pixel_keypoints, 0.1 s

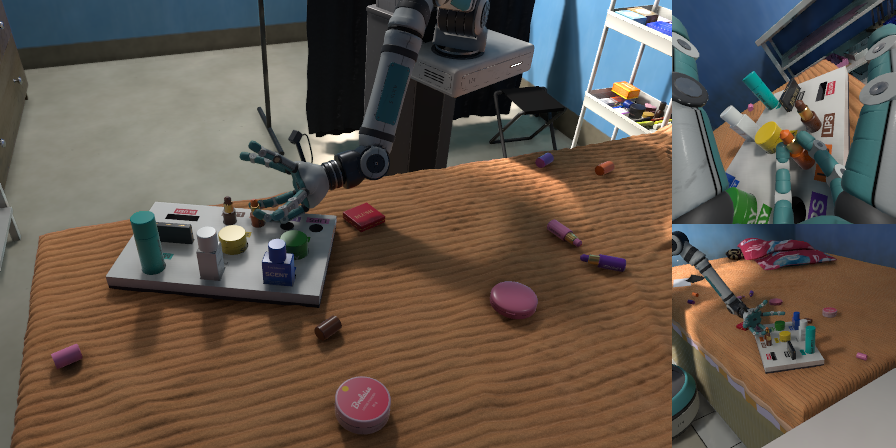R -160 -47 1184, -92 33 -23, 11 75 65, 98, tips 0 -124 123, 112 -36 129, 15 19 147, -15 18 147, -112 -36 130. Base. Camera 1398, 1 -81 -59

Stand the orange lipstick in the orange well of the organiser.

R475436500414425497427500503t500500500i500500500m505506499r495506499l500500500
